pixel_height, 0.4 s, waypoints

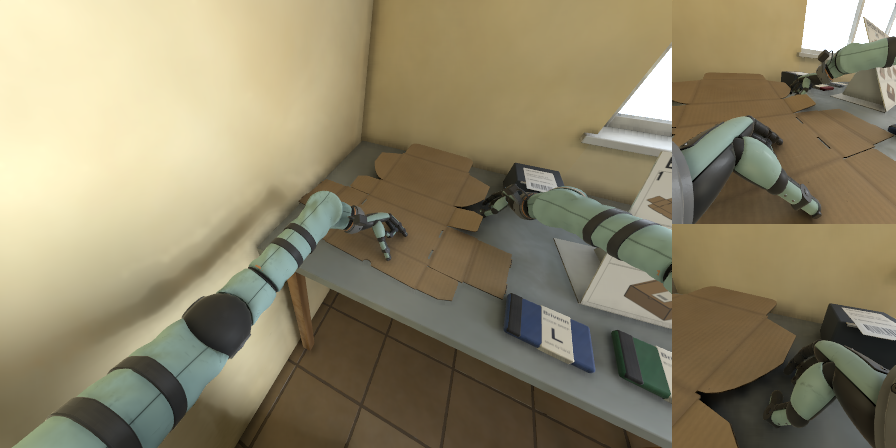R 423 448 520, -50 80 34, 55 0 83, 16, tips 14 20 90, 14 59 92, 5 36 63. L 156 442 381, 63 64 -44, -60 5 -80, 57, tips 14 11 103, 9 -81 105, 5 -37 62. Base. Head -3 30. Camera 455, 1 70 71, 100 -1 0

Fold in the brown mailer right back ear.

R480208006500500500500t500500500i500500499m500500500 L392251007502500500483t476482499i501493499m500501501 B500500500 E499500
